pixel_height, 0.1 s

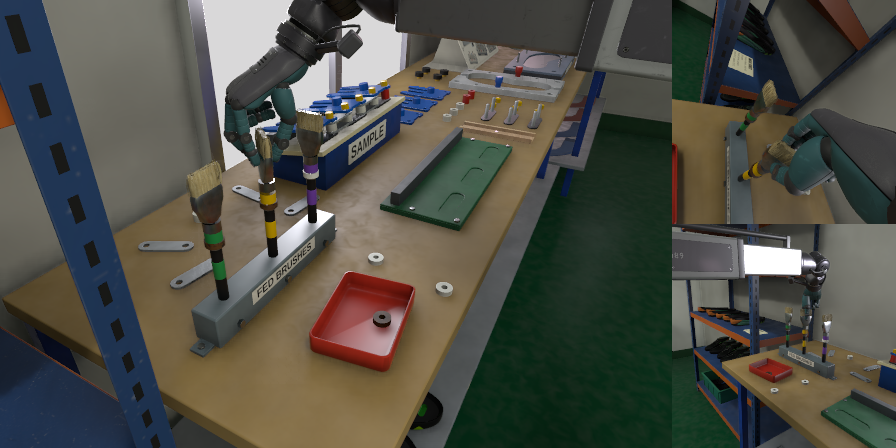R -99 262 598, 0 100 0, -94 0 -35, 12, tips 16 34 121, 23 60 122, 6 60 122, -8 29 70, -16 30 60. Camera 480, 0 53 85, 100 0 0

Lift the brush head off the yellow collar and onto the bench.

R261151221500466499488t501519492i499494498m500491496r500499496l501500499
